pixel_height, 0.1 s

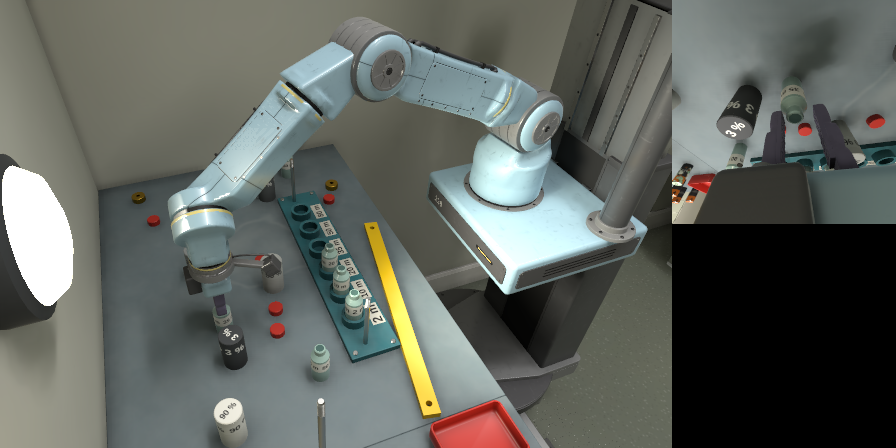R -190 659 552, -1 100 0, -35 0 94, 30. Camera 736, 0 65 76, 100 0 0

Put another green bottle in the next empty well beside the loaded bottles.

R219305076500500500500
